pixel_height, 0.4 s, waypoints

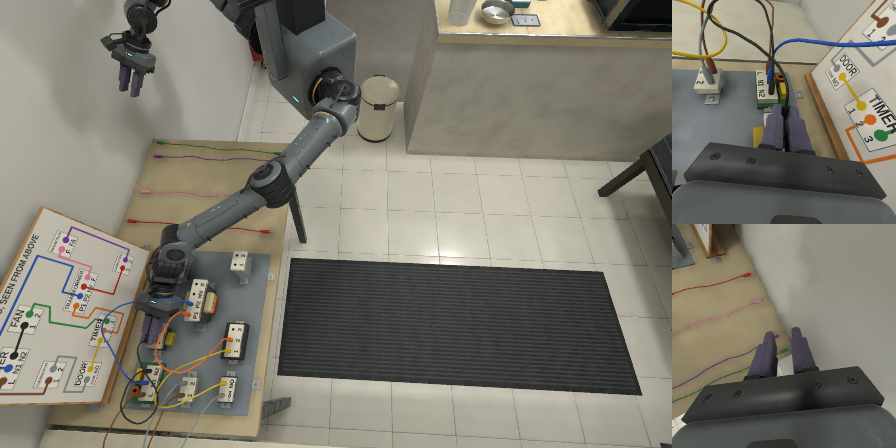R -618 691 784, -47 77 -43, -88 -34 34, 23. L -508 918 111, -27 46 -85, -95 0 30, 10. Base. Camera 986, -1 90 44, 100 1 0

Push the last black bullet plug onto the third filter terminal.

R129089294500500500500 L149337067500500500513 B500500500
